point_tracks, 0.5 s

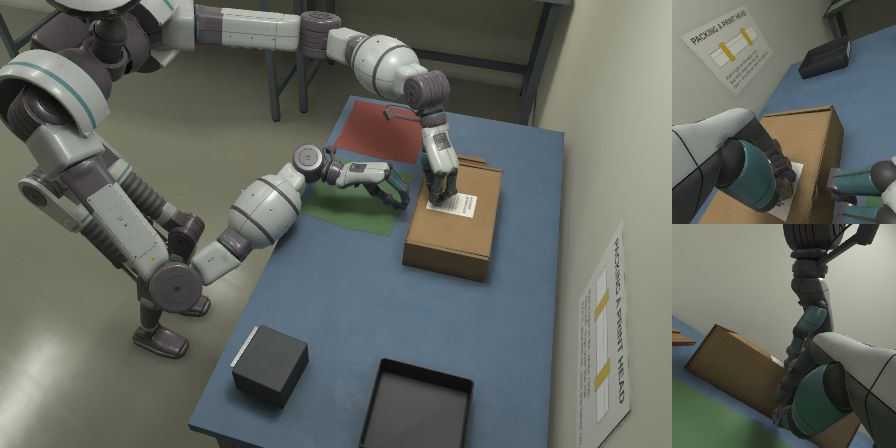R 162 -59 1469, 65 65 39, 69 -30 -66, 5, tips 21 45 153, 30 71 155, 6 71 154. L 244 -75 1409, 3 73 69, -39 -62 67, 0, tips 21 -51 152, 31 -64 155, 6 -63 154. Base. Camera 1939, 0 -68 -74
0: (368.3, 168.4, 1.423)
1: (393.9, 201.9, 1.478)
2: (401.4, 198.7, 1.461)
3: (0.021, 0.045, 0.153)
4: (0.030, 0.071, 0.155)
5: (0.006, 0.071, 0.154)
10: (438.5, 153.2, 1.326)
11: (431.7, 190.2, 1.415)
12: (435.8, 194.9, 1.402)
13: (0.021, -0.051, 0.152)
14: (0.031, -0.064, 0.155)
15: (0.006, -0.063, 0.154)
base: (0.000, 0.000, 0.000)

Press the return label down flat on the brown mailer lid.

0: (368.6, 168.7, 1.423)
1: (394.3, 202.2, 1.478)
2: (401.6, 199.0, 1.461)
3: (0.021, 0.045, 0.154)
10: (447.3, 155.6, 1.324)
11: (440.0, 192.5, 1.413)
12: (444.2, 197.3, 1.399)
13: (0.021, -0.055, 0.151)
14: (0.030, -0.060, 0.153)
